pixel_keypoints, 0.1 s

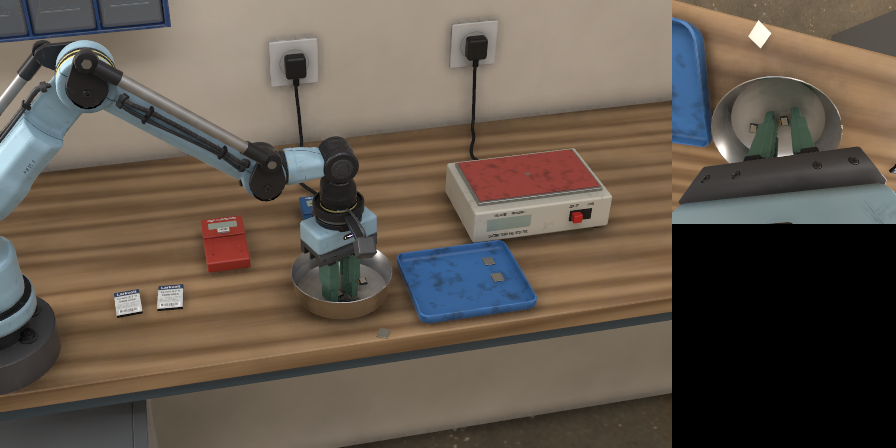R 5 92 1376, 1 82 57, -83 33 -45, 22. Camera 883, -2 -82 -57

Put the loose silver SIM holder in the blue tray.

R502485496
